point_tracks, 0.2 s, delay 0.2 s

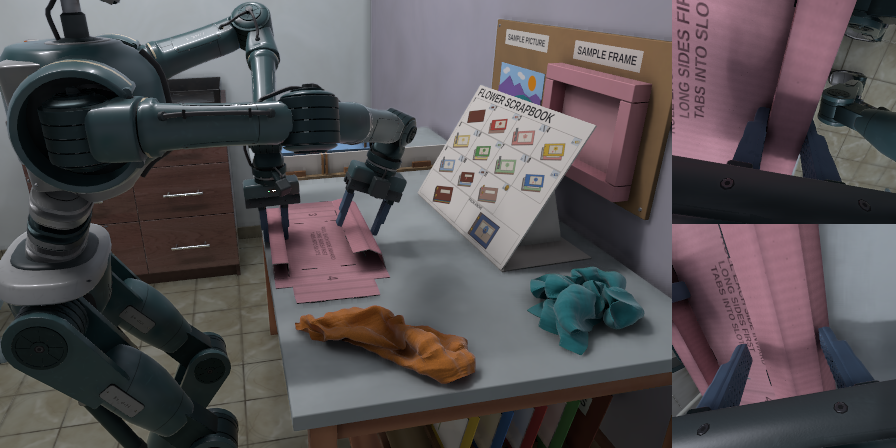R 45 0 1109, -34 88 34, 93 25 29, 66. L -127 21 1159, 5 91 41, -98 12 -14, 29. Base. Camera 503, -2 -91 -41
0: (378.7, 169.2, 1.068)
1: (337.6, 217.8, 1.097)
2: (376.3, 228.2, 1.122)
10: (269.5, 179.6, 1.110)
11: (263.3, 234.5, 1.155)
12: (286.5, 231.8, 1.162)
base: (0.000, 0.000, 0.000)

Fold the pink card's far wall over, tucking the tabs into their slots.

0: (378.4, 171.4, 1.070)
1: (340.9, 220.8, 1.100)
2: (371.8, 229.4, 1.120)
10: (270.9, 184.8, 1.116)
11: (265.1, 239.0, 1.162)
12: (285.7, 236.6, 1.169)
